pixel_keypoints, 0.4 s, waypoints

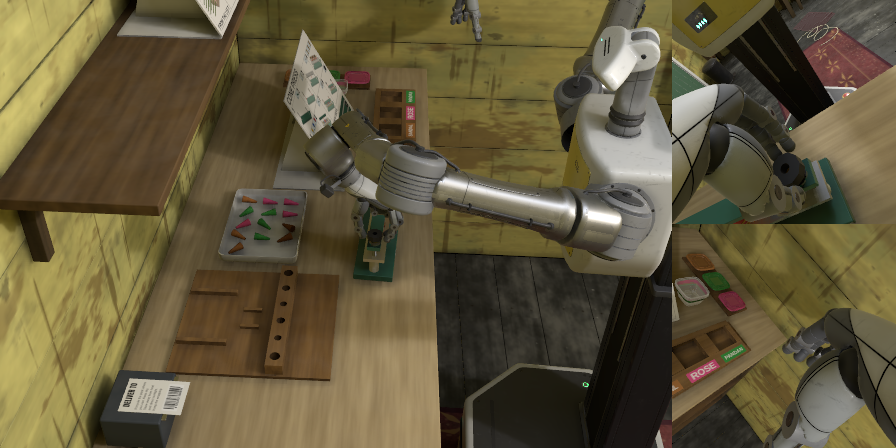R 346 -521 2067, 0 79 61, -31 -58 75, 104, tips 9 -10 133, 25 112 135, 7 113 135, -11 113 131. L 86 22 1710, -1 79 61, -100 -3 2, 36, tips 14 -24 134, 25 -77 136, 6 -77 136, -11 -44 70. Base. Camera 1189, 0 -79 -61

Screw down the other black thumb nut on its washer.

R633145500 L540447499528524488547505510t500500500i500500500m500500500r500500501 B500500500
